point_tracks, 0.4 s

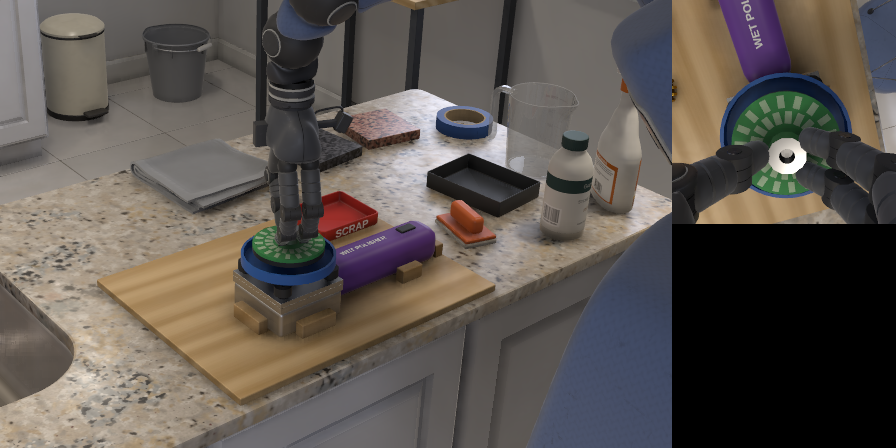R -65 0 1527, -4 89 46, 33 45 -83, 21, tips 0 -23 176, 15 21 177, -15 21 177. Base. Camera 1784, 4 -88 -47
0: (289.4, 141.8, 1.472)
1: (282.9, 215.9, 1.545)
2: (292.0, 229.6, 1.510)
3: (0.000, -0.023, 0.176)
4: (0.015, 0.021, 0.177)
5: (-0.015, 0.021, 0.177)
base: (0.000, 0.000, 0.000)

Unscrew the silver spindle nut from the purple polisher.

0: (289.4, 141.9, 1.470)
1: (278.5, 220.6, 1.531)
2: (295.9, 225.0, 1.521)
3: (0.000, -0.014, 0.173)
4: (0.015, 0.014, 0.175)
5: (-0.015, 0.016, 0.176)
